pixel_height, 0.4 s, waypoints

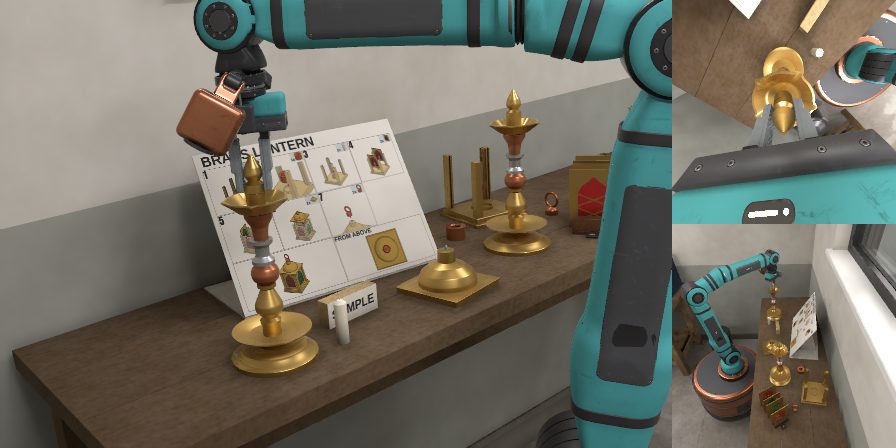R -138 244 1051, 0 100 0, 100 0 0, 28. Camera 516, -3 29 96, 100 9 0

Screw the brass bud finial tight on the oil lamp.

R254181273500536500492
